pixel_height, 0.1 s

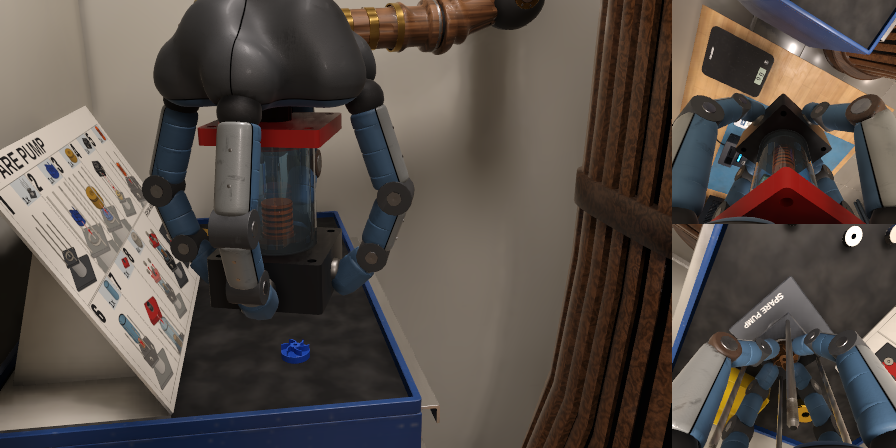R -115 304 977, 0 100 0, -100 0 9, 23, tips 0 -21 178, 26 0 179, -1 22 179, -23 0 179. L -40 155 392, 0 100 0, 19 0 98, 65, tips 0 41 179, 42 0 178, 0 -43 178, -43 1 178. Base. Camera 382, -1 31 95, 100 2 0

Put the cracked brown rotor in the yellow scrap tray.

R267216079500479500497i498500499m501499499r500500500 L279262229500500500485t500475489i465503483m499535483r535501483 B500500500
